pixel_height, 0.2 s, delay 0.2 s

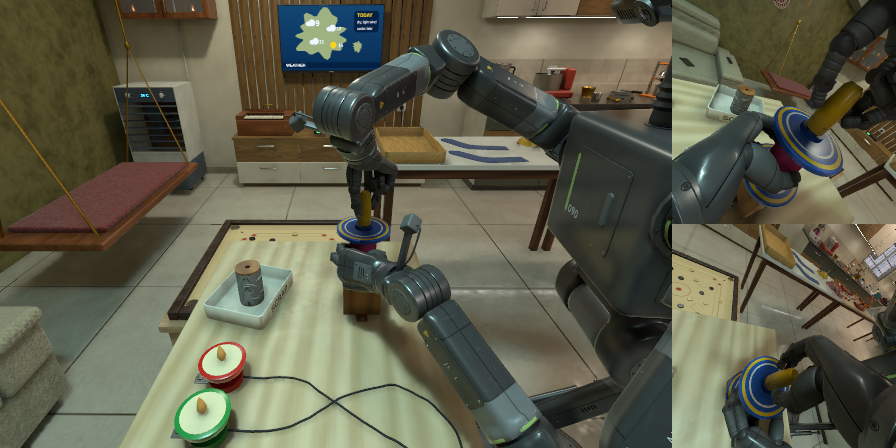R 54 291 615, 0 100 0, 54 0 84, 29, tips 14 24 124, 24 68 125, 7 69 125, -10 40 58, -22 40 52. L 53 396 610, 16 37 91, 98 0 -17, 49, tips 16 -13 124, 24 -77 125, 7 -77 125, -11 -43 56, -22 -42 51. Base. Camera 537, 0 47 88, 100 0 0

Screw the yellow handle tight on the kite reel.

R363205246500418500503t501498500i500502501m500502500r500500505l501498505 L361252139500500500485t500479497i498510498m500511497r500500500l500500500
